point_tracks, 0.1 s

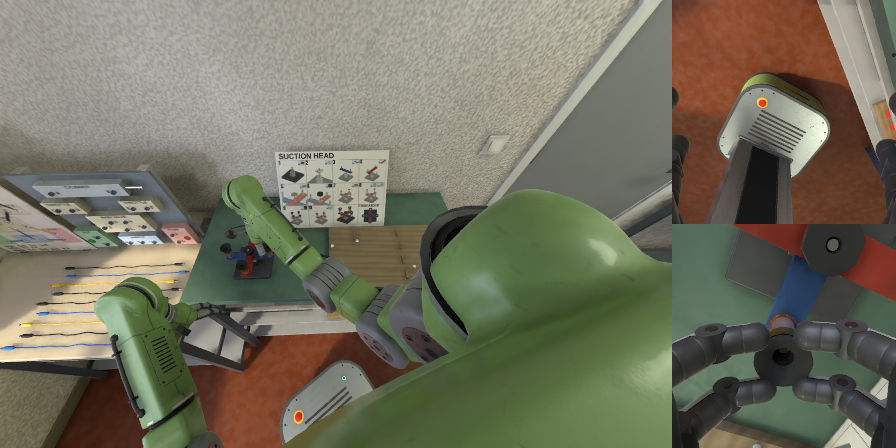R -230 79 753, 0 62 79, -45 -70 55, 12, tips 18 -15 130, 18 13 130, -18 13 130, -18 -13 129. L -387 304 620, 0 62 78, 44 -70 56, 126, tips 18 74 147, 18 -74 147, -18 -74 147, -18 74 147. Base. Head -35 52. Camera 745, 0 -62 -79
0: (256.9, 224.7, 0.659)
1: (268.1, 250.3, 0.744)
2: (265.4, 243.0, 0.762)
3: (0.018, -0.015, 0.130)
4: (0.018, 0.013, 0.130)
5: (-0.018, 0.013, 0.130)
6: (-0.018, -0.013, 0.129)
10: (170.1, 321.0, 0.525)
11: (214.8, 308.8, 0.660)
12: (172.8, 360.6, 0.579)
13: (0.018, 0.074, 0.147)
14: (0.018, -0.074, 0.147)
15: (-0.018, -0.074, 0.147)
16: (-0.018, 0.074, 0.147)
base: (0.000, 0.000, 0.000)
head: (-0.610, 0.901)

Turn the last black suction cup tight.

0: (256.6, 224.5, 0.658)
1: (266.3, 249.0, 0.746)
2: (266.5, 244.0, 0.759)
3: (0.018, -0.011, 0.128)
4: (0.018, 0.006, 0.126)
5: (-0.018, 0.006, 0.126)
6: (-0.018, -0.007, 0.126)
10: (170.0, 321.2, 0.525)
11: (214.7, 308.9, 0.660)
12: (172.7, 360.7, 0.579)
